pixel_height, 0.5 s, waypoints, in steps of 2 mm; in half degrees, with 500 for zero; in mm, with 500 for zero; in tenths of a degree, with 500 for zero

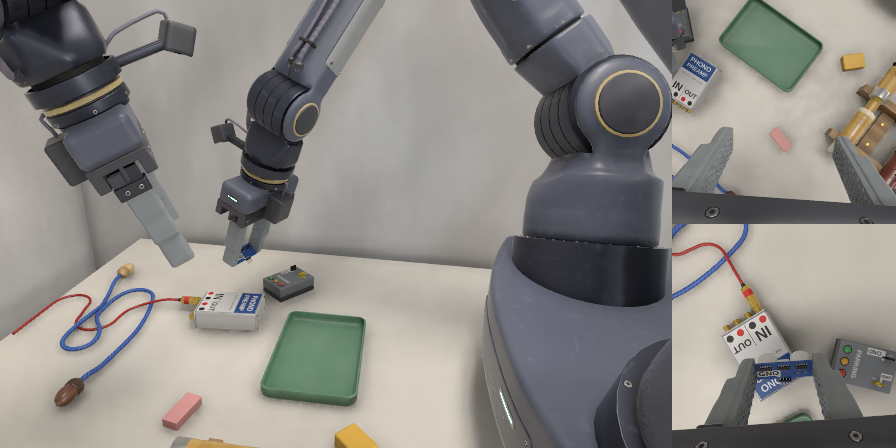R -126 287 616, -29 94 17, 49 -1 87, 44. L -150 168 402, 34 92 21, 42 5 -91, 80. Base. Camera 1195, 1 37 93, 100 -3 0

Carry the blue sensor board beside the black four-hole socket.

R287236452530522539490 L206218495503486491500 B500500500
